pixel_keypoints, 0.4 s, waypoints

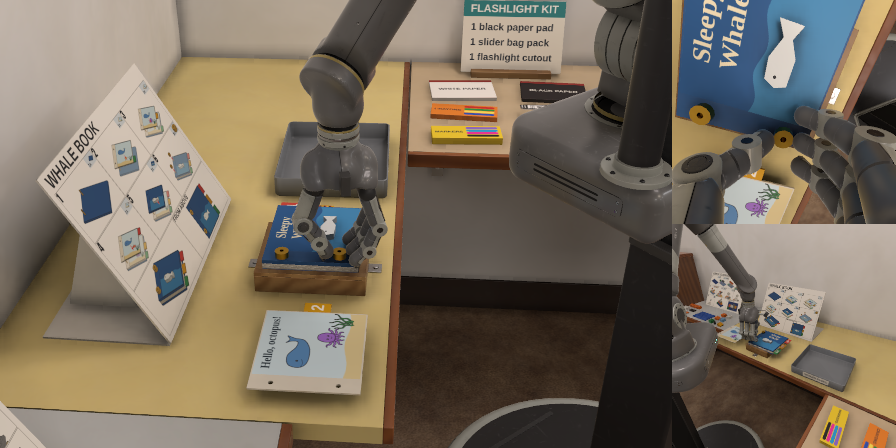R 6 31 1342, 1 85 52, 99 -9 13, 19, tips 0 -22 176, 30 19 178, 0 19 178, -30 19 178. Base. Camera 804, -1 -85 -52

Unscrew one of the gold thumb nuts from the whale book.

R502426500496530501510528499t500508496i500498499m500497498r500499499 B500500500
